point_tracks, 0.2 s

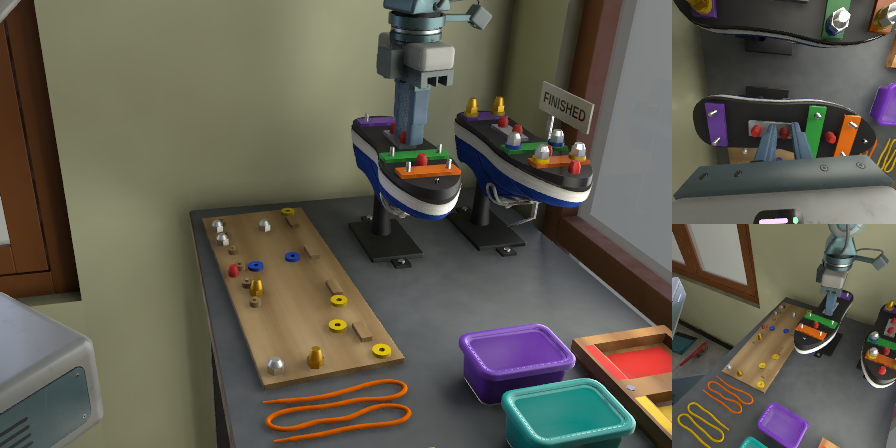R 96 -121 886, -2 90 44, 43 41 -81, 20. Base. Camera 1229, 3 -90 -44
0: (414.4, 38.2, 0.833)
1: (400.0, 126.5, 0.902)
2: (415.8, 135.6, 0.870)
base: (0.000, 0.000, 0.000)

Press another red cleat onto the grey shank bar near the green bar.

0: (414.7, 34.2, 0.831)
1: (399.0, 122.2, 0.903)
2: (417.5, 132.7, 0.865)
